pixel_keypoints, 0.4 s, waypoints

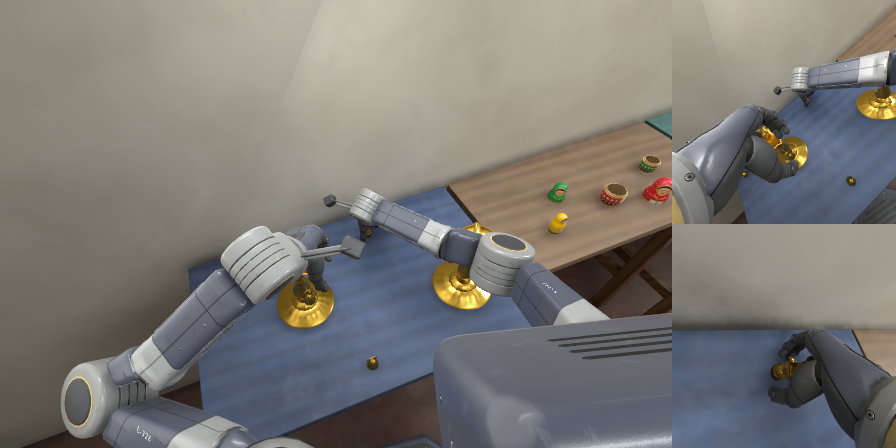R 88 19 1046, -3 68 74, 31 -69 65, 50, tips 15 14 124, 24 79 125, 6 79 125, -10 40 66, -21 39 59. L -22 82 635, 26 61 75, 4 77 -64, 44, tips 15 -17 124, 23 -76 125, 7 -77 125, -10 -40 66, -21 -39 60. Base. Camera 842, -8 -63 -77

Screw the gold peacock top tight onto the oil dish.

R533464500527517507531500493t500512500i500487500m500488500r500500499l500500500 L464507500t500500500i500500500r500500500l500500500 B500500500
